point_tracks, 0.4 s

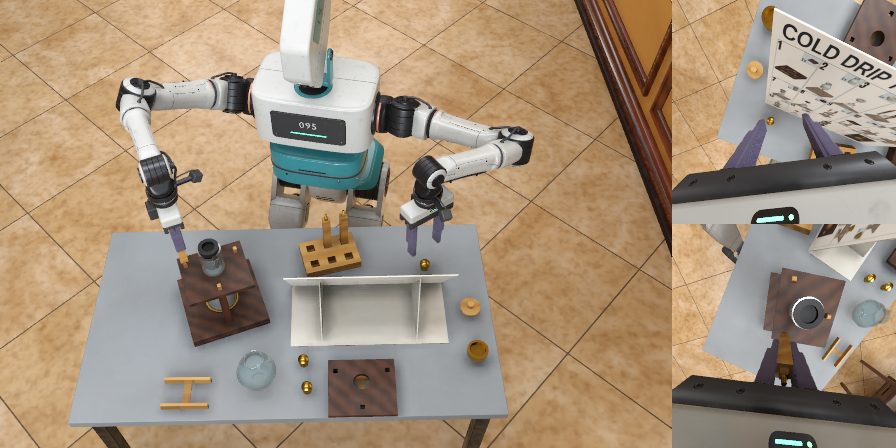R -389 45 1718, 2 62 78, 37 72 -59, 19. L 226 50 1781, 5 65 76, -84 43 -32, 67. Base. Camera 1655, -2 -62 -79
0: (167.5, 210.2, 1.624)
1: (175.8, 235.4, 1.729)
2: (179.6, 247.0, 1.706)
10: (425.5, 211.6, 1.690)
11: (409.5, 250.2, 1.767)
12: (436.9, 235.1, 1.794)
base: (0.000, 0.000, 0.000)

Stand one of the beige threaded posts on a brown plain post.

0: (168.5, 213.0, 1.632)
1: (177.6, 240.7, 1.732)
2: (179.5, 246.6, 1.720)
